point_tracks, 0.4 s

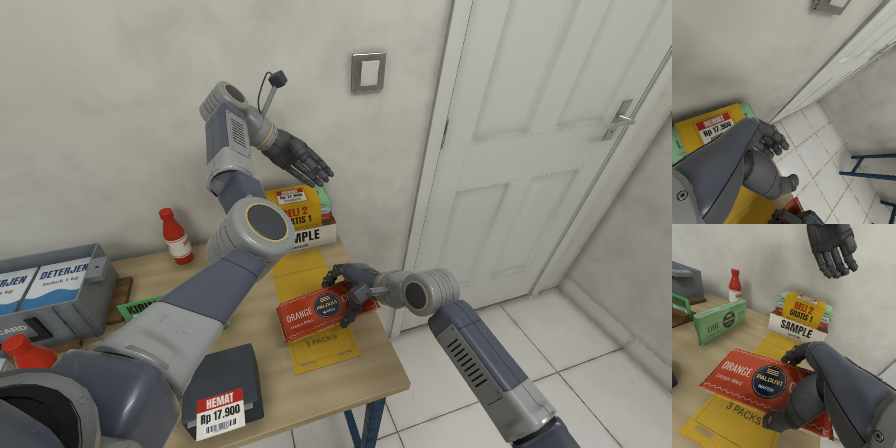R 2 163 682, -45 69 57, -35 -72 59, 80, tips 15 -1 125, 24 94 126, 6 94 125, -10 43 56, -22 42 51. L -24 -109 707, 75 66 2, -13 18 -98, 38, tips 14 -20 125, 21 -74 126, 4 -73 125, -13 -74 122, -27 -76 109. Base. Head 20 39. Camera 636, 0 -78 -63
0: (364.4, 265.8, 0.613)
1: (344.6, 322.3, 0.652)
2: (327.9, 281.1, 0.712)
3: (0.015, -0.001, 0.125)
4: (0.024, 0.094, 0.126)
5: (0.006, 0.094, 0.125)
6: (-0.010, 0.043, 0.056)
7: (-0.022, 0.042, 0.051)
10: (282.1, 136.3, 0.705)
11: (321.5, 173.3, 0.678)
12: (325.9, 172.6, 0.735)
13: (0.014, -0.020, 0.125)
14: (0.021, -0.074, 0.126)
15: (0.004, -0.073, 0.125)
16: (-0.013, -0.074, 0.122)
17: (-0.027, -0.076, 0.109)
base: (0.000, 0.000, 0.000)
head: (0.350, 0.680)

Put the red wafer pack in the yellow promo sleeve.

0: (357.8, 285.9, 0.622)
1: (335.2, 343.6, 0.643)
2: (323.2, 309.3, 0.705)
3: (0.015, 0.010, 0.126)
4: (0.024, 0.090, 0.127)
5: (0.006, 0.089, 0.125)
6: (-0.011, 0.043, 0.055)
10: (282.2, 136.4, 0.704)
11: (321.6, 173.5, 0.678)
12: (326.0, 172.7, 0.735)
13: (0.015, -0.020, 0.125)
15: (0.004, -0.072, 0.125)
16: (-0.013, -0.073, 0.122)
17: (-0.028, -0.076, 0.109)
